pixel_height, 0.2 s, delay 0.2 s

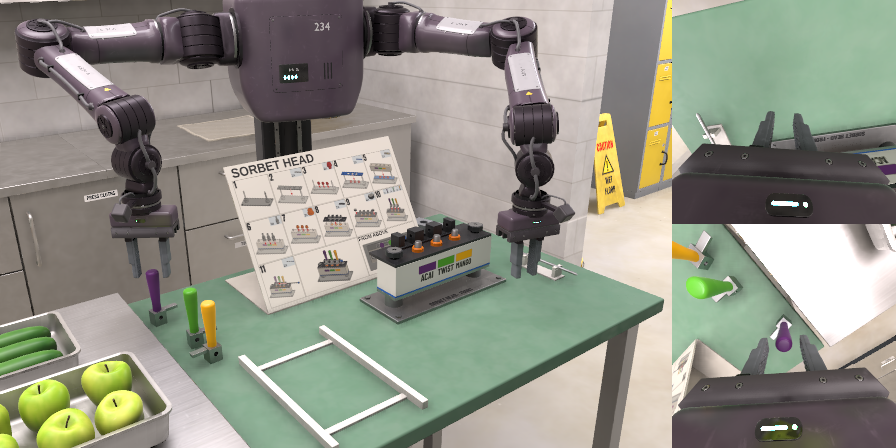R -353 493 1077, 0 100 0, -100 0 2, 44. L 352 530 1125, 0 100 0, -94 0 -34, 26. Base. Camera 604, -1 36 93, 100 2 0

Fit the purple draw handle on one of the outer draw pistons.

R152279090500500500466 L523269074 B500500500
